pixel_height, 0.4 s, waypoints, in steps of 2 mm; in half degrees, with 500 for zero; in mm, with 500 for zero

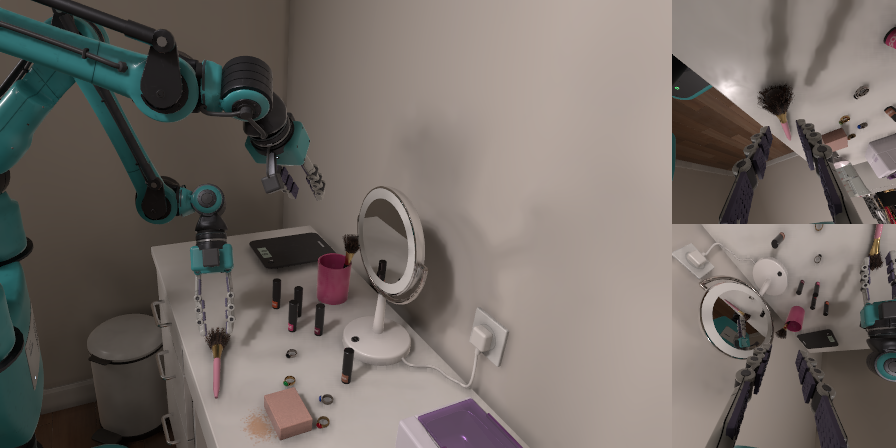R -33 314 836, 30 75 59, -94 12 32, 38. L -199 629 856, 15 83 -53, 98 -6 18, 38. Camera 1457, 3 41 91, 100 -7 0

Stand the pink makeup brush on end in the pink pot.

R304188571 L217345392500502499500
